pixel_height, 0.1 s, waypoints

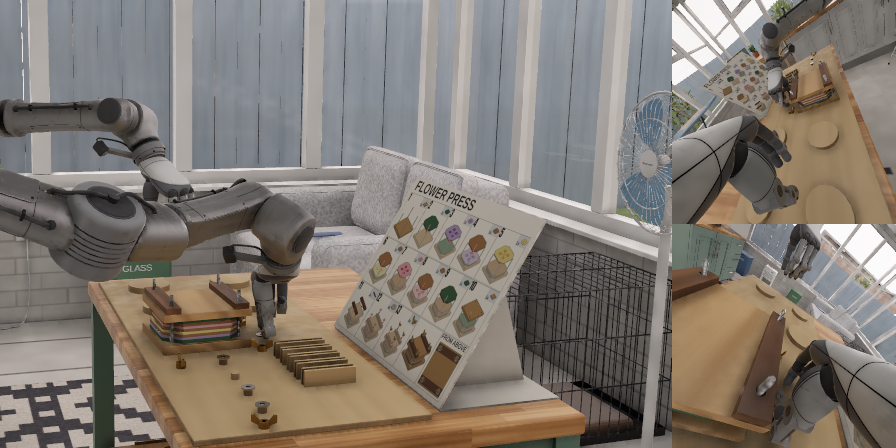R -105 511 1696, -1 100 3, -18 -4 98, 17, tips 16 27 123, 17 73 123, 6 47 80, -11 43 72. L -311 405 1959, 0 100 0, -78 0 63, 34, tips 14 -26 134, 25 -75 135, 6 -76 135, -11 -76 131. Base. Camera 526, 1 19 98, 100 -3 0

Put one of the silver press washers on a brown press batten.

R263334010500500500498t500502499i500499500m500500500r500500499 L164234121500500500499t500500500i500499500m500500501r500500500 B501500500
